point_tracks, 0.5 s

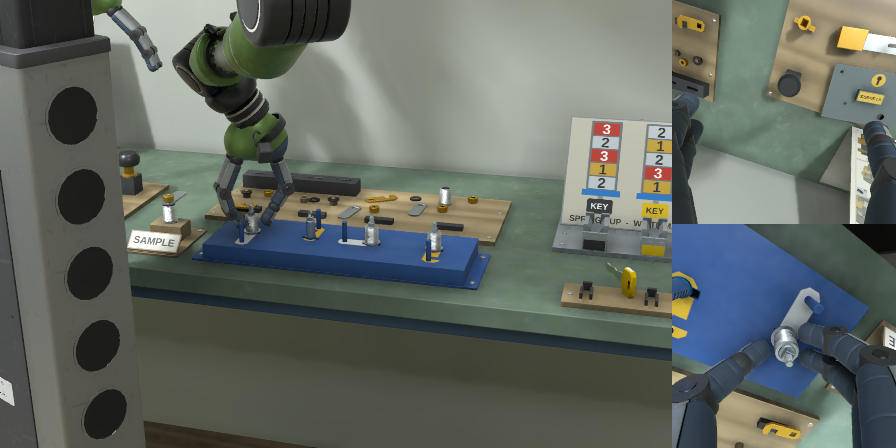R -120 -13 1470, -6 94 32, -95 5 -32, 23, tips 0 -21 146, 12 20 146, -12 20 147. L -363 -252 1630, 16 93 33, -98 11 15, 126, tips 0 75 145, 12 -74 147, -12 -74 147. Base. Camera 552, -1 -94 -35
0: (255.3, 133.6, 1.431)
1: (266.5, 213.6, 1.477)
2: (237.6, 214.9, 1.463)
3: (0.000, -0.021, 0.146)
4: (0.012, 0.020, 0.146)
5: (-0.012, 0.020, 0.147)
10: (90.8, -8.9, 1.590)
11: (65.9, 72.4, 1.641)
12: (152.1, 59.9, 1.619)
13: (0.000, 0.075, 0.145)
14: (0.012, -0.074, 0.147)
15: (-0.012, -0.074, 0.147)
base: (0.000, 0.000, 0.000)

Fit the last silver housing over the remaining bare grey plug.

0: (285.9, 97.3, 1.436)
1: (298.6, 177.7, 1.483)
2: (266.2, 179.1, 1.468)
3: (0.000, -0.024, 0.146)
4: (0.012, 0.023, 0.146)
5: (-0.012, 0.023, 0.147)
10: (90.7, -9.0, 1.589)
11: (65.8, 72.3, 1.641)
12: (152.1, 59.9, 1.619)
